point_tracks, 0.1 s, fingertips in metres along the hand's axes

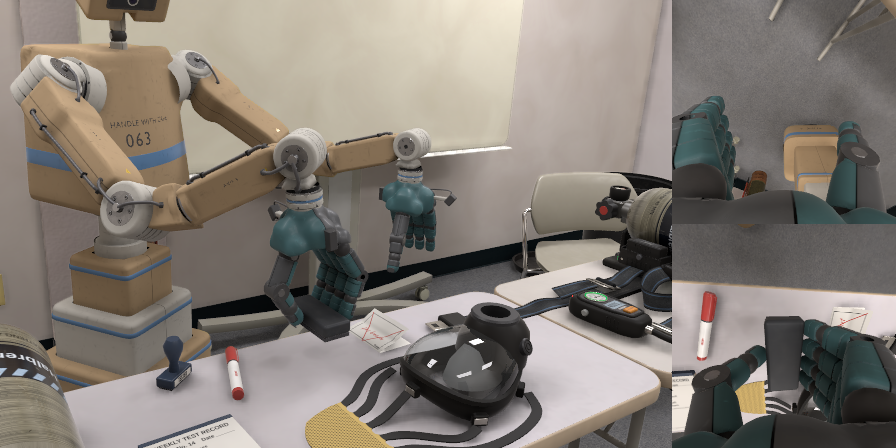R -38 139 1094, 7 95 32, 82 -24 53, 48, tips 0 -38 180, 43 36 183, 14 36 183, -14 36 183, -43 36 183. L 170 66 1582, -4 95 30, -38 26 -89, 156, tips 0 97 180, 43 -93 183, 14 -93 183, -14 -93 183, -43 -93 183. Camera 1295, 4 -96 -29
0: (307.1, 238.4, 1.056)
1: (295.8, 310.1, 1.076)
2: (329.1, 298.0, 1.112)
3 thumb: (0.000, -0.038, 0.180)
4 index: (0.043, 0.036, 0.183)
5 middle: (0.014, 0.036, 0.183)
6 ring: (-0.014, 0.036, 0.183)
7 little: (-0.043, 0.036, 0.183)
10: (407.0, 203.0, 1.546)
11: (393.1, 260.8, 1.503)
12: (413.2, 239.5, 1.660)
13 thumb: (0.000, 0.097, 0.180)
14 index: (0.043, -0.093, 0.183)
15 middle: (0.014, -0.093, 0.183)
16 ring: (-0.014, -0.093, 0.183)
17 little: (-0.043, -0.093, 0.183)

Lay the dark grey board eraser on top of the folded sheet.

0: (331.6, 233.0, 1.086)
1: (323.7, 301.6, 1.110)
2: (348.6, 292.6, 1.138)
3 thumb: (0.000, -0.023, 0.176)
4 index: (0.043, 0.028, 0.182)
5 middle: (0.014, 0.028, 0.182)
6 ring: (-0.014, 0.028, 0.182)
7 little: (-0.043, 0.028, 0.182)
10: (407.3, 203.2, 1.546)
11: (393.3, 260.9, 1.504)
12: (413.4, 239.7, 1.660)
